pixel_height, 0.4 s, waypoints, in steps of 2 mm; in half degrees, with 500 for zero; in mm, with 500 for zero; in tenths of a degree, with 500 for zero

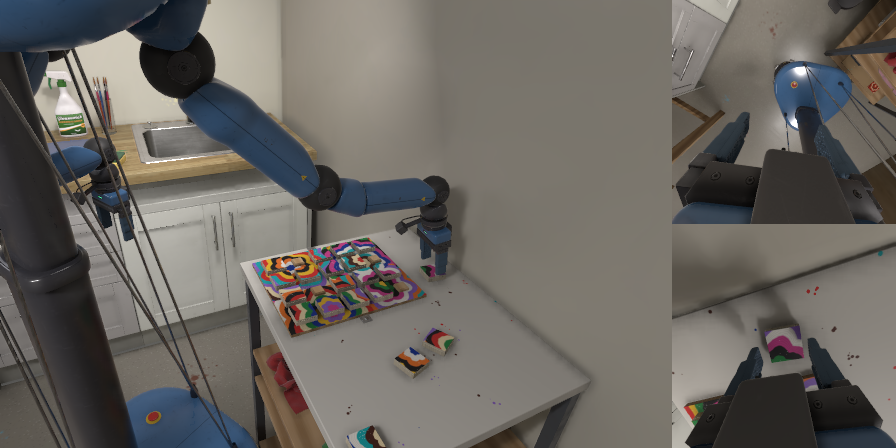R 298 675 1000, 15 99 6, 34 0 -94, 66. L -572 637 1043, 0 100 0, 83 0 -56, 94. Base. Camera 1571, 2 49 87, 100 -5 0

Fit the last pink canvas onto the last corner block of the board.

R433261448500501499500 L116228467 B500500500
